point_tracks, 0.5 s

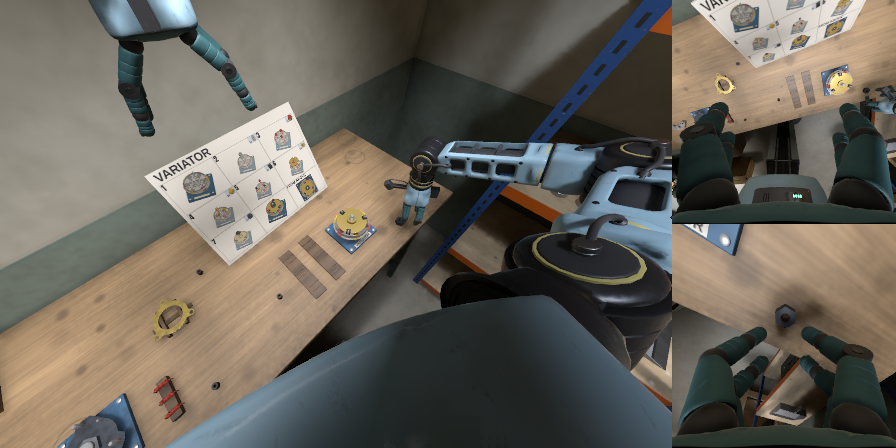R 231 -31 695, 8 57 82, 27 -80 53, 35, tips 19 -26 132, 19 26 131, -19 26 131, -19 -26 131. L -189 -161 305, 0 55 83, 89 -38 25, 112, tips 19 66 131, 19 -66 131, -19 -66 131, -19 66 131. Base. Camera 620, 0 -55 -83
0: (417.9, 185.8, 0.597)
1: (408.7, 220.2, 0.680)
2: (410.2, 206.3, 0.710)
3: (0.019, -0.026, 0.132)
4: (0.019, 0.026, 0.131)
5: (-0.019, 0.026, 0.131)
6: (-0.019, -0.026, 0.131)
10: (129.0, -24.9, 0.206)
11: (244.2, 93.7, 0.322)
12: (142.8, 117.4, 0.289)
13: (0.019, 0.066, 0.131)
14: (0.019, -0.066, 0.131)
15: (-0.019, -0.066, 0.131)
16: (-0.019, 0.066, 0.131)
base: (0.000, 0.000, 0.000)

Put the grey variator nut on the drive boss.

0: (413.3, 192.8, 0.624)
1: (405.0, 223.7, 0.710)
2: (406.5, 212.9, 0.734)
3: (0.019, -0.020, 0.132)
4: (0.019, 0.021, 0.131)
5: (-0.019, 0.021, 0.131)
6: (-0.019, -0.021, 0.131)
10: (129.2, -24.8, 0.206)
11: (244.3, 93.7, 0.322)
12: (142.9, 117.4, 0.289)
